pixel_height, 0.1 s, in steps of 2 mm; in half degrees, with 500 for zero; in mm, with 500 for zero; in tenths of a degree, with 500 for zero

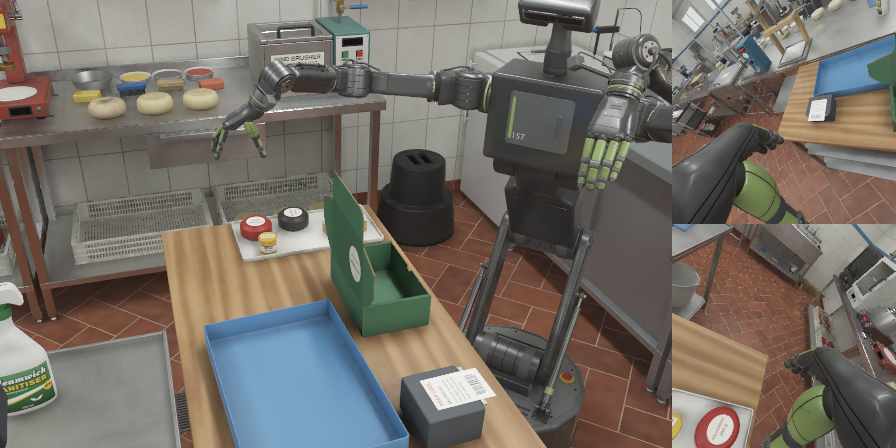R -242 690 1566, 0 100 0, -100 0 -5, 96, tips 15 -12 123, 21 106 124, 4 106 125, -13 107 122, -28 104 102. L 482 527 1128, 0 100 0, 53 0 85, 96, tips 15 12 123, 21 -106 124, 4 -106 125, -13 -107 122, -28 -104 102. Base. Camera 1786, 0 50 87, 100 -1 0

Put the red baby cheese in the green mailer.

R239153548500500500500t500500500i500500500m500500500r500500500l500500500 L592169630 B521540480
